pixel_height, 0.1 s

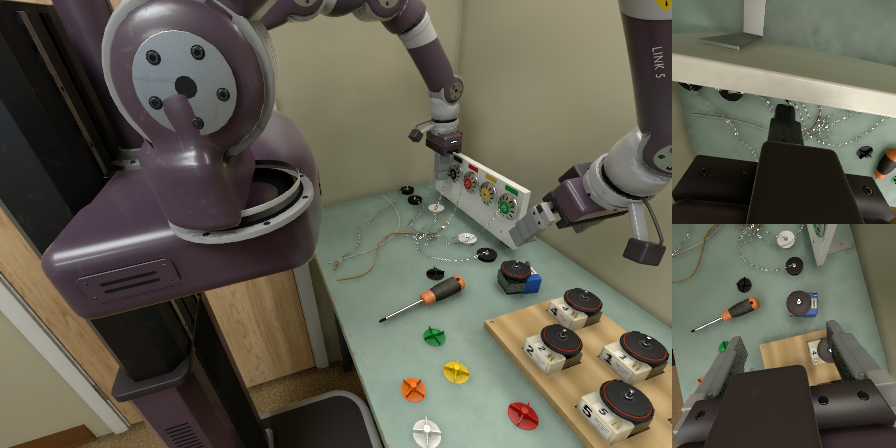R 300 322 436, -11 83 54, 98 0 19, 94. L 244 405 841, 1 100 0, 26 0 -97, 0. Base. Camera 528, -6 53 84, 99 11 0

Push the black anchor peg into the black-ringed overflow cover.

R548228206 L442174123500500500501 B500500500
